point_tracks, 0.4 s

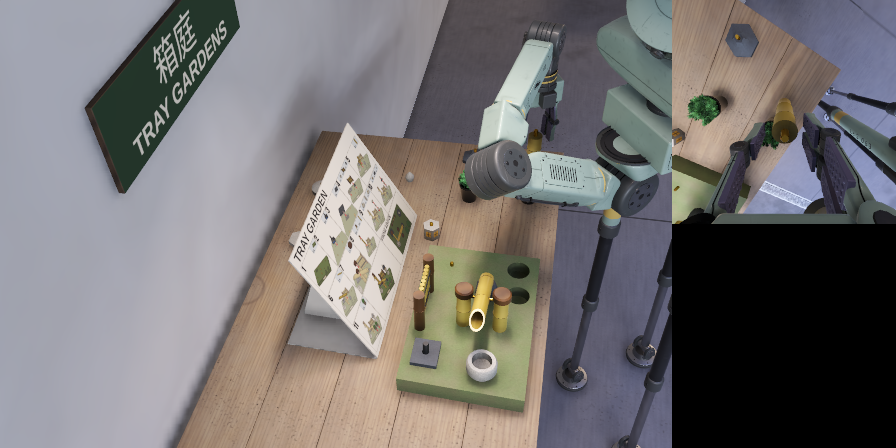R 462 -211 1713, 10 71 69, 96 -24 11, 48. Base. Camera 2091, -10 -71 -69
0: (539.4, 88.1, 1.630)
1: (520.9, 135.0, 1.709)
2: (548.1, 128.4, 1.717)
base: (0.000, 0.000, 0.000)

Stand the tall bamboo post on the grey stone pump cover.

0: (537.7, 103.9, 1.660)
1: (527.7, 147.3, 1.742)
2: (538.4, 144.6, 1.745)
